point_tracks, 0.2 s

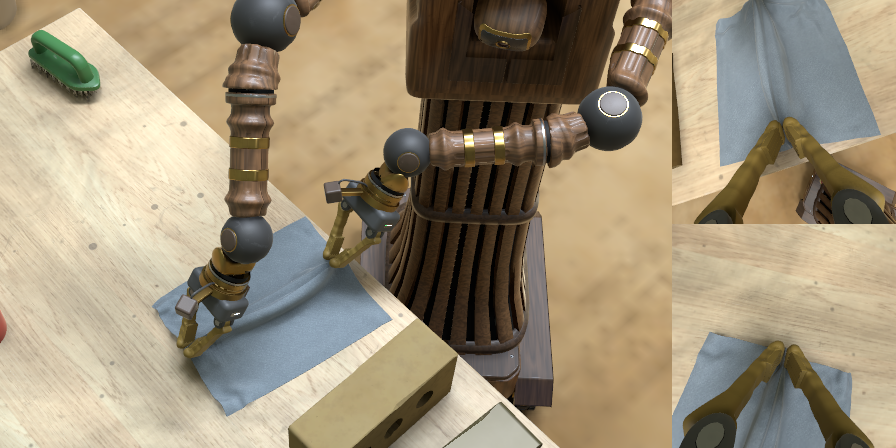R -214 178 1553, -44 76 48, -62 -64 45, 3. L 0 51 1643, -51 75 43, -58 -67 47, 1. Camera 1422, 1 -58 -82
0: (220.9, 284.0, 1.495)
1: (194.0, 348.8, 1.548)
2: (185.5, 338.0, 1.558)
10: (375.2, 197.3, 1.591)
11: (331.1, 250.8, 1.648)
12: (339.0, 260.0, 1.638)

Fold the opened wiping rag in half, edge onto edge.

0: (221.3, 287.0, 1.501)
1: (195.1, 352.2, 1.553)
2: (185.3, 339.9, 1.565)
10: (375.2, 197.2, 1.591)
11: (331.3, 251.1, 1.647)
12: (338.8, 259.8, 1.638)
